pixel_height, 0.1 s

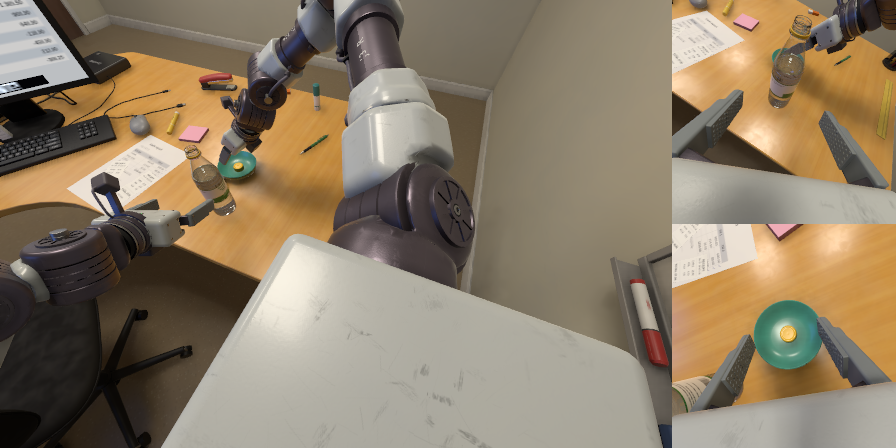R -295 499 587, -54 78 32, 52 0 85, 83. L -316 409 315, 0 55 83, 100 0 0, 104. Camera 580, 0 83 55, 100 0 0

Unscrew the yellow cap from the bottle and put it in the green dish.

R232142115505500507521 L180205170500500500500
